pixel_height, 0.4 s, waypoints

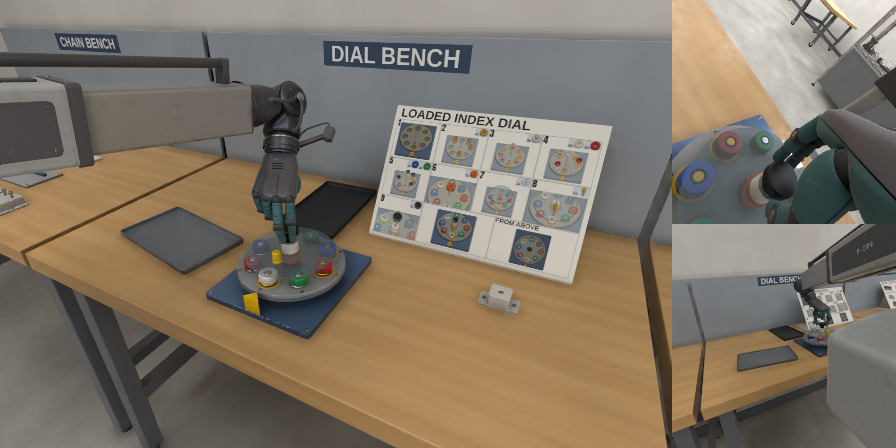R -97 377 650, 0 100 0, -7 0 -100, 38, tips 9 22 122, 25 73 123, 7 76 124, -7 28 65, -17 31 56. Base. Camera 494, -1 50 87, 100 3 0

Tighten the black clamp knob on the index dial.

R288225122500497500506t505496500i499505500m500501499r499503511l499501513 B500500500
